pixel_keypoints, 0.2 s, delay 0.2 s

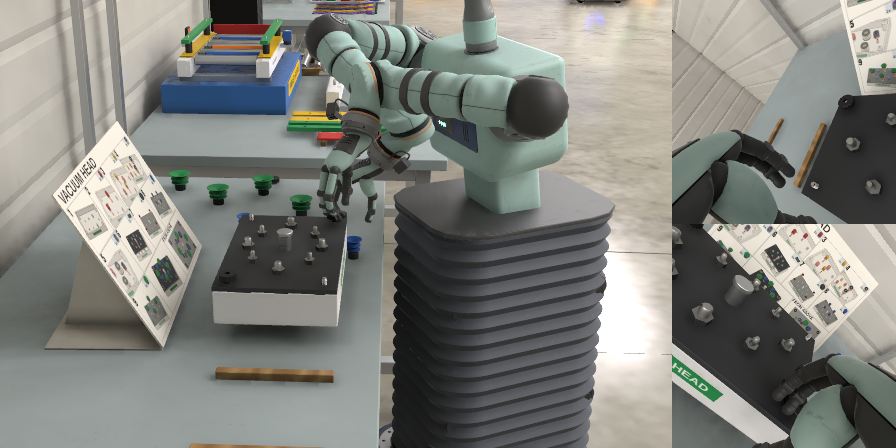R 32 -15 1738, 0 93 37, -98 -8 19, 38, tips 12 12 104, 20 64 105, 5 60 103. L 3 -32 1529, 0 93 37, 48 -32 82, 38, tips 13 -14 105, 20 -65 106, 5 -64 105. Base. Camera 750, 0 -93 -37

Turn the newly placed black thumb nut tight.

R504393504522488503488485504t500500500i500502500m502513503 L500362500508461500491477500t501500500m500500500 B500500500
